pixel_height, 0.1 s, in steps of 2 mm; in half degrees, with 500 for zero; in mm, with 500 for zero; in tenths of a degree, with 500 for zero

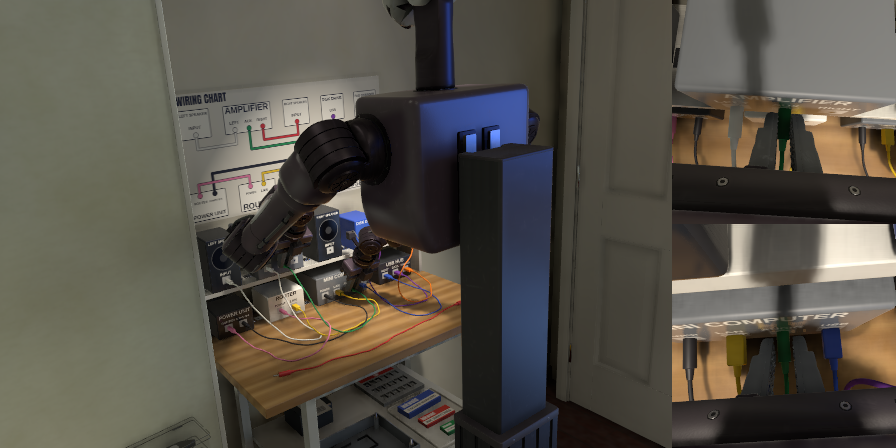R 1 673 1639, -30 84 45, 82 -1 57, 16. L -188 535 1513, -31 84 45, 84 1 55, 11. Base. Camera 1565, -2 27 96, 100 7 0

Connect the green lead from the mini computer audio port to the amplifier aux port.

R351285446500500500506 L282262515500500500510 B500500500
